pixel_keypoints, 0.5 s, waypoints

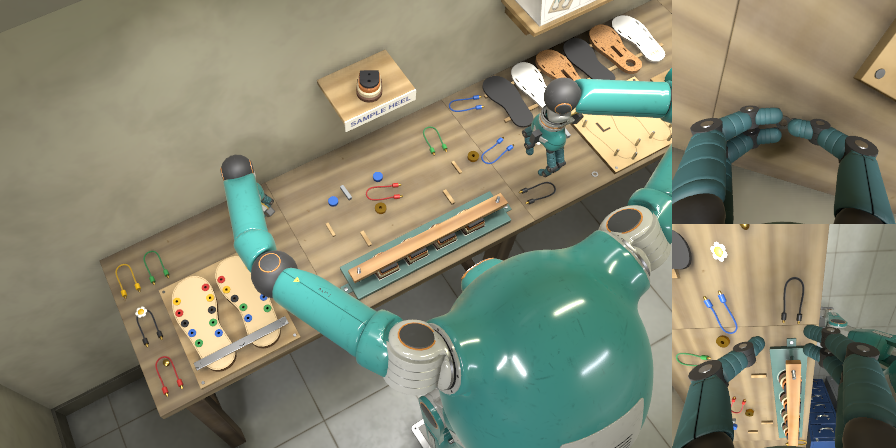R 475 -152 1557, 6 47 88, 48 76 -44, 43, tips 0 -30 146, 12 29 147, -12 29 147. L -206 -10 1689, 6 47 88, -64 70 -32, 5, tips 0 13 129, 12 -10 130, -12 -10 130. Base. Camera 1475, -6 -47 -88

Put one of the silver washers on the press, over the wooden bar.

R711357500t500501500i500501500m500500500 L414448476420489479425483477t500496498i500504498m500503499 B500500500
